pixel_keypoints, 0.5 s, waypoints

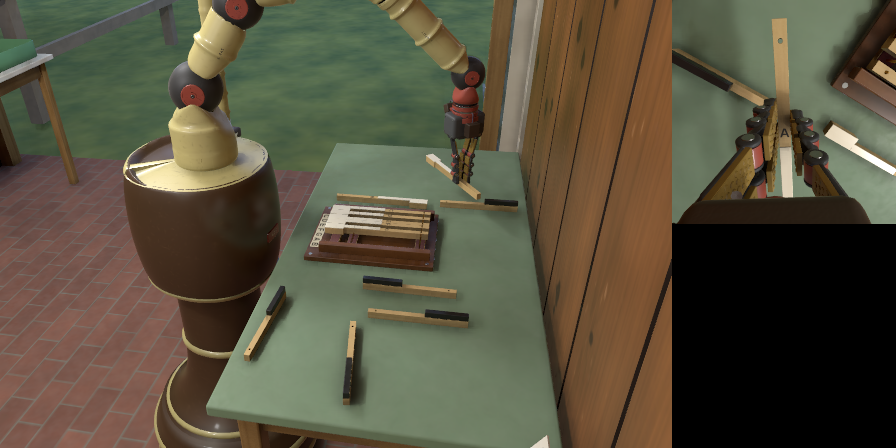R 332 -129 1559, 4 85 52, -93 22 -29, 11. Base. Camera 1640, -3 -85 -52

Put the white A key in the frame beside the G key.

R583394434583457438579462434
